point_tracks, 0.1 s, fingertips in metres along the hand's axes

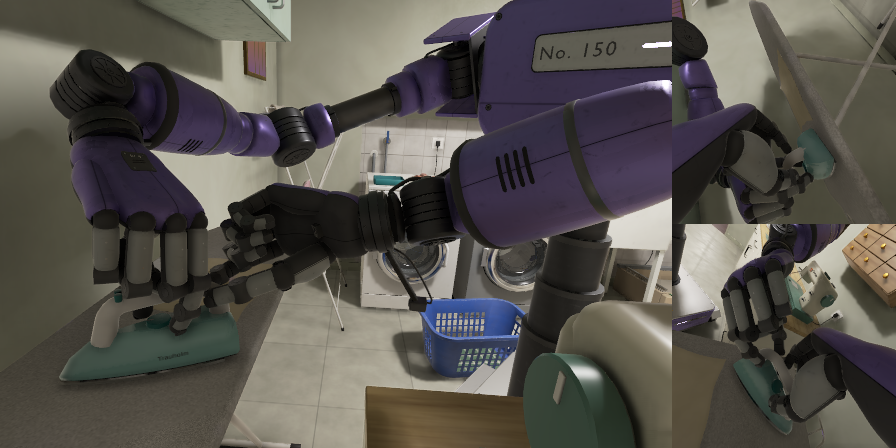R -251 122 521, -11 99 13, 81 17 -56, 26, tips 26 45 217, 37 119 220, 3 76 129, -18 70 116, -37 69 104. L -179 90 556, -83 42 -36, 50 27 -82, 19, tips 26 -49 218, 36 -114 219, 3 -76 130, -17 -71 115, -37 -69 104. Camera 1132, 4 -96 -29
0: (160.3, 225.4, 0.505)
1: (147.4, 304.9, 0.534)
2: (165.4, 314.6, 0.508)
3 thumb: (0.026, 0.045, 0.217)
4 index: (0.037, 0.119, 0.220)
5 middle: (0.003, 0.076, 0.129)
6 ring: (-0.018, 0.070, 0.116)
7 little: (-0.037, 0.069, 0.104)
10: (285.8, 247.7, 0.600)
11: (218.4, 288.8, 0.540)
12: (212.4, 278.1, 0.573)
13 thumb: (0.026, -0.049, 0.218)
14 index: (0.036, -0.114, 0.219)
15 middle: (0.003, -0.076, 0.130)
16 ring: (-0.017, -0.071, 0.115)
17 little: (-0.037, -0.069, 0.104)

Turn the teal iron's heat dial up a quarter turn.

0: (160.4, 225.4, 0.505)
1: (147.4, 304.8, 0.534)
2: (165.5, 314.6, 0.508)
3 thumb: (0.026, 0.044, 0.218)
4 index: (0.035, 0.118, 0.219)
5 middle: (0.002, 0.076, 0.130)
10: (286.0, 248.5, 0.600)
11: (218.7, 289.8, 0.540)
12: (212.6, 278.9, 0.573)
13 thumb: (0.027, -0.049, 0.218)
14 index: (0.035, -0.114, 0.219)
15 middle: (0.002, -0.077, 0.130)
16 ring: (-0.018, -0.071, 0.115)
